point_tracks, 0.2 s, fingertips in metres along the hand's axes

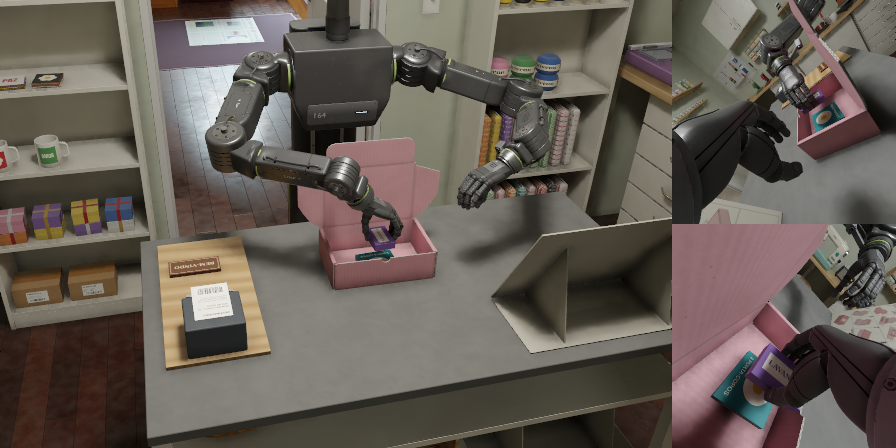R 102 25 1650, 0 85 53, 95 -16 26, 44, tips 12 12 105, 17 68 105, 3 68 105, -10 68 102, -24 65 91. L 316 -50 1645, -31 88 35, 82 7 56, 36, tips 12 -15 104, 18 -63 105, 3 -64 106, -11 -64 102, -23 -66 92. Base. Camera 975, 1 -85 -52
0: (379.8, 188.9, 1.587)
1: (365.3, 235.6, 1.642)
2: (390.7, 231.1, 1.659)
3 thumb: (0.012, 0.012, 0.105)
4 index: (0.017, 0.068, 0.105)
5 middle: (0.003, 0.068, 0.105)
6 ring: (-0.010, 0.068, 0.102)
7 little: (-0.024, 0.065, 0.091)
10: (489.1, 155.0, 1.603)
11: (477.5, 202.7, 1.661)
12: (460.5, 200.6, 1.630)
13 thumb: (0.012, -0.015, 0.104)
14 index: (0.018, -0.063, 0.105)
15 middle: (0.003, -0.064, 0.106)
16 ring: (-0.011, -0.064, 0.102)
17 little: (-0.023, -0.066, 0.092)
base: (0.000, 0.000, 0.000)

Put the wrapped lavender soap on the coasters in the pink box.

0: (378.8, 203.8, 1.609)
1: (367.7, 249.0, 1.665)
2: (387.0, 245.4, 1.678)
3 thumb: (0.013, 0.042, 0.097)
4 index: (0.017, 0.052, 0.102)
5 middle: (0.004, 0.059, 0.104)
6 ring: (-0.010, 0.064, 0.101)
10: (488.7, 154.9, 1.603)
11: (477.2, 202.6, 1.661)
12: (460.1, 200.5, 1.629)
13 thumb: (0.012, -0.016, 0.104)
15 middle: (0.003, -0.064, 0.105)
